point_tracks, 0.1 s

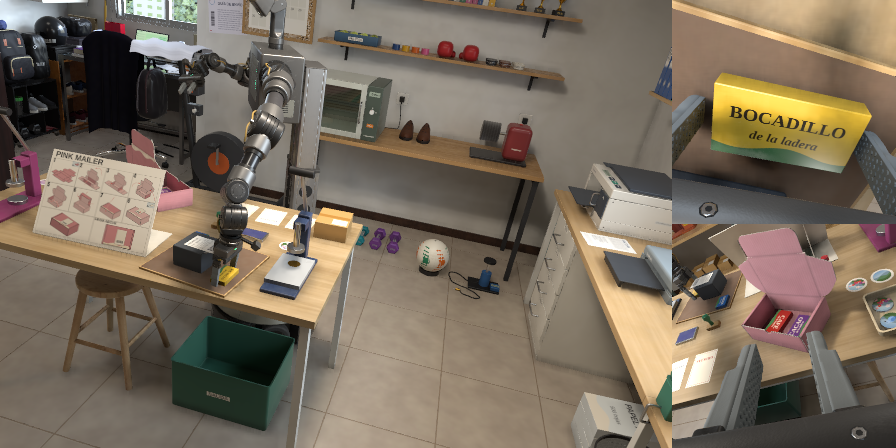R -708 -623 2407, -15 70 -70, -98 -1 19, 34. L -362 161 1661, -24 86 45, -30 37 -88, 110. Base. Camera 914, 13 -90 -42
0: (192.6, 77.3, 2.491)
1: (189.2, 89.9, 2.402)
2: (178.6, 90.3, 2.412)
10: (228.6, 241.3, 1.607)
11: (212.9, 282.1, 1.604)
12: (232.8, 263.9, 1.718)
base: (0.000, 0.000, 0.000)

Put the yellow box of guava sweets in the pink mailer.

0: (192.6, 77.2, 2.491)
1: (189.2, 89.9, 2.402)
2: (178.6, 90.3, 2.412)
10: (228.7, 241.6, 1.607)
11: (213.4, 282.1, 1.606)
12: (232.5, 264.5, 1.716)
base: (0.000, 0.000, -0.001)
